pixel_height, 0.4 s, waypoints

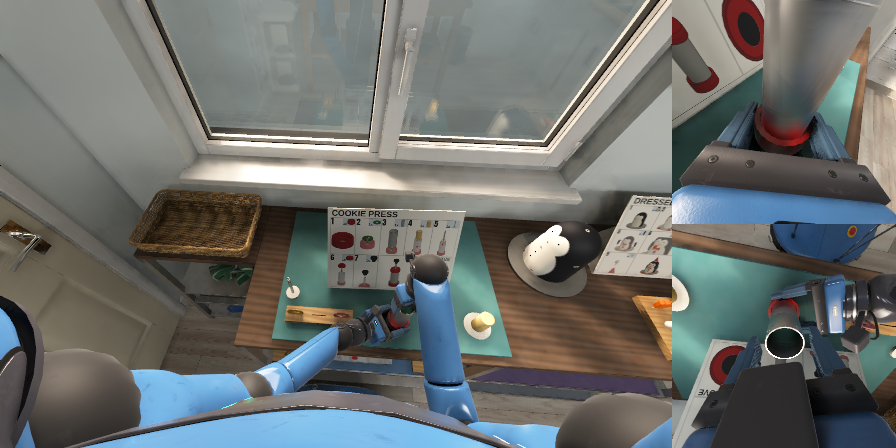R 204 773 269, 0 100 0, -96 0 -27, 68. L 203 902 272, 86 37 34, 36 0 -93, 70. Base. Camera 932, 0 81 58, 100 0 0

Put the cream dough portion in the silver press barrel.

R427333165500500500500 L398318030500500500490 B500500500
